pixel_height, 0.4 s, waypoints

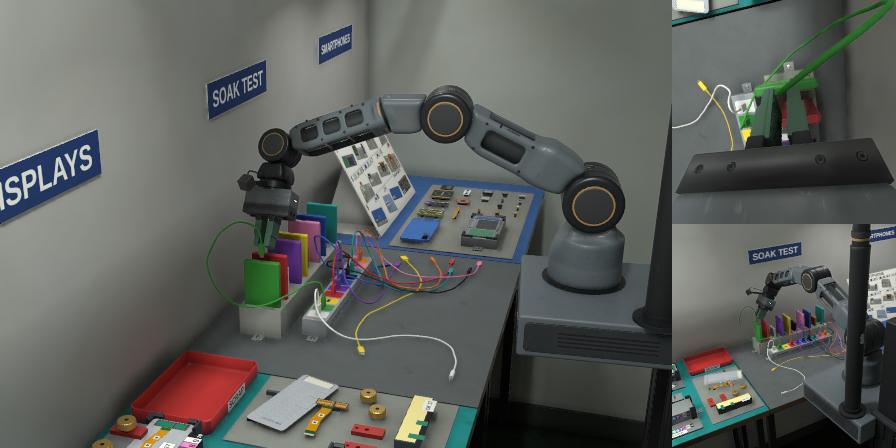R -139 612 1605, -15 86 -48, -95 0 30, 10. Base. Camera 802, 0 34 94, 100 0 0

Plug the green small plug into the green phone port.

R264245181500500500490 B500500500
